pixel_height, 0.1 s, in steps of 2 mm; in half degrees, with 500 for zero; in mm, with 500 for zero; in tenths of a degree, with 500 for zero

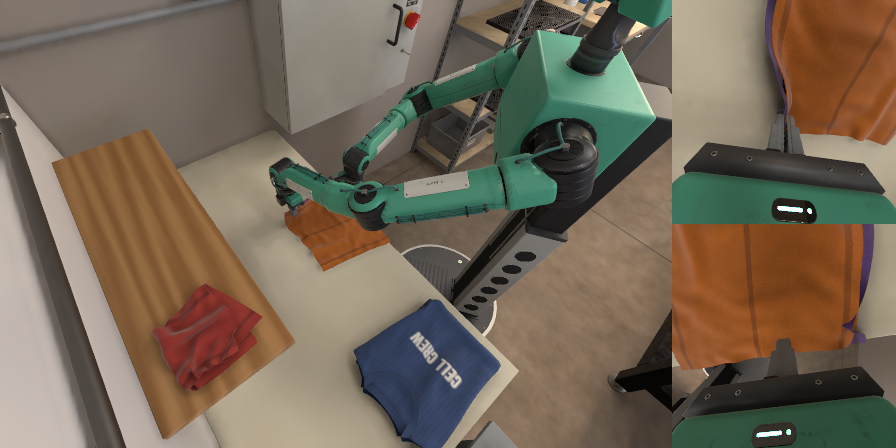R 95 947 789, -5 100 -5, -63 1 78, 0. L -111 946 729, 10 99 -2, 62 -8 -78, 3. Base. Camera 1776, 4 81 58, 100 -5 0

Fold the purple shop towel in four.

R340195412500500500501 L292211415500500500497 B500500500
